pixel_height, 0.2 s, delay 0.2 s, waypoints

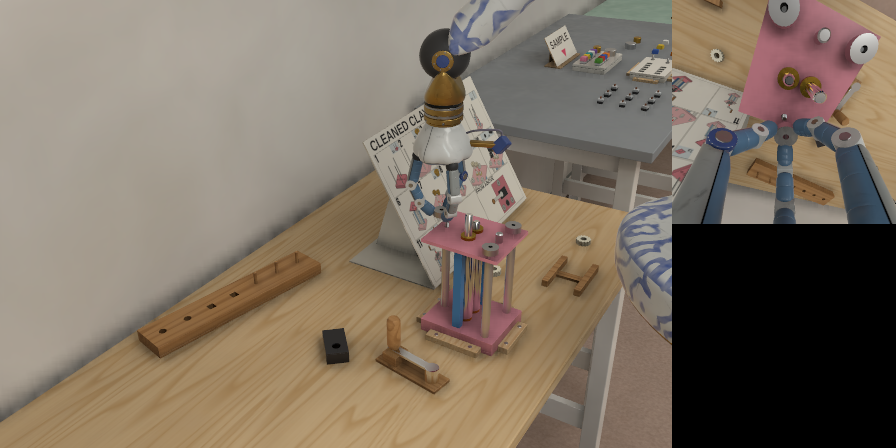R 143 571 1072, 0 100 -1, -70 -1 -71, 20, tips 0 -17 146, 18 10 146, -14 10 146. Base. Camera 785, -2 48 87, 100 5 0

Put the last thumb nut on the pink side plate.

R447210209500501500485t500509496i485491492m512494493 B500500500
